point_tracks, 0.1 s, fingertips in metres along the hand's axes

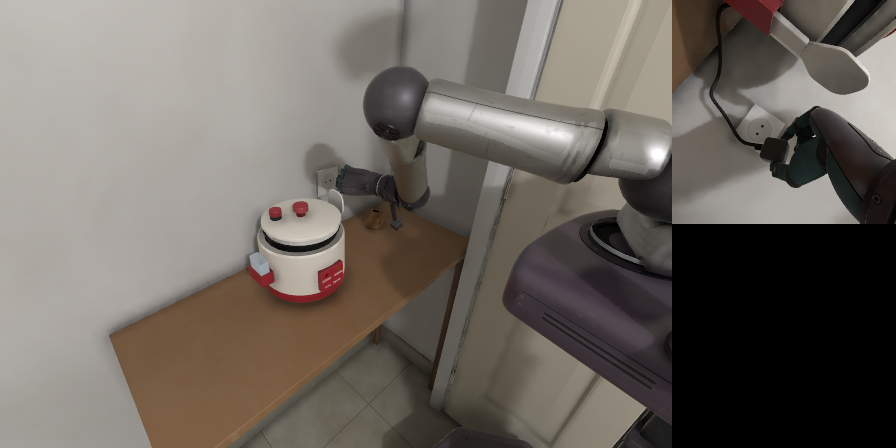R 35 -136 964, -21 -45 87, -98 15 -16, 17, tips 16 24 124, 16 69 125, 6 44 68, -10 41 60, -21 40 55. Camera 1401, -1 -85 -53
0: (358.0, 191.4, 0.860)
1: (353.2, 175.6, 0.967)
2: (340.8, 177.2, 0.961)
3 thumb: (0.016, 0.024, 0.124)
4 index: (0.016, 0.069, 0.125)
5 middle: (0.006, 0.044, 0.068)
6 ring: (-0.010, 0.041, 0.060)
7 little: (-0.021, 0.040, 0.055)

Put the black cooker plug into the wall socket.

0: (358.4, 188.1, 0.860)
1: (349.6, 176.4, 0.970)
2: (342.1, 177.6, 0.966)
3 thumb: (0.019, 0.057, 0.112)
4 index: (0.021, 0.037, 0.112)
5 middle: (0.006, 0.044, 0.065)
6 ring: (-0.010, 0.042, 0.057)
7 little: (-0.021, 0.040, 0.054)
